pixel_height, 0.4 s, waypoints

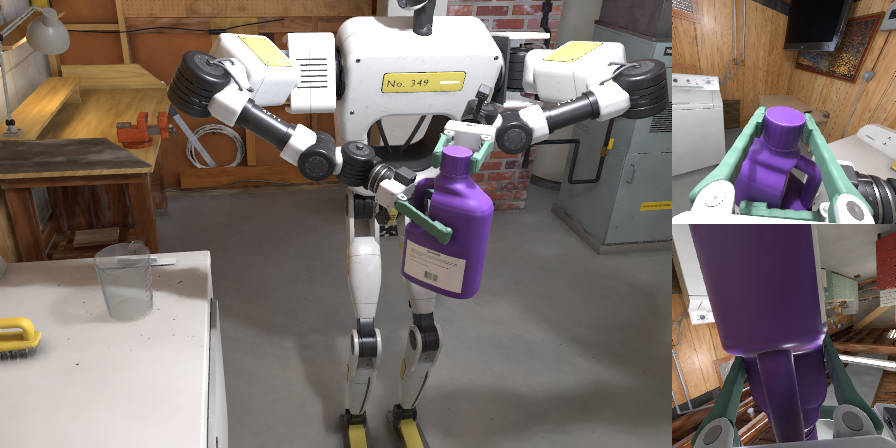R 245 537 1036, 79 26 -56, 58 1 82, 98. L 231 409 1044, -36 1 -93, -93 0 36, 53. Camera 837, 1 46 89, 100 -2 0

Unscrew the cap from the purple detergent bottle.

R455220305502500500490 L455159430498496500519
